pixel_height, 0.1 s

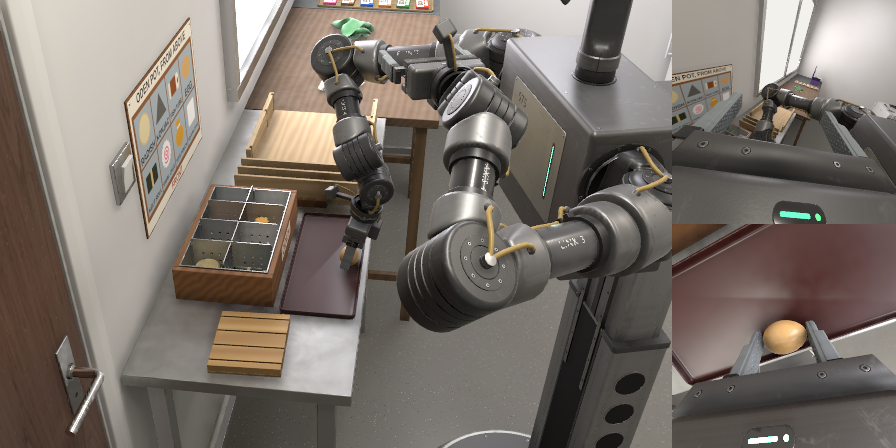R 44 1041 1328, -23 97 7, 26 0 96, 59. L 139 472 1110, -25 7 97, 97 2 25, 110. Base. Camera 1068, 1 58 81, 100 -1 0

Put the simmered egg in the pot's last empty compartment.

R349254025500500500497 L420055596 B500500500
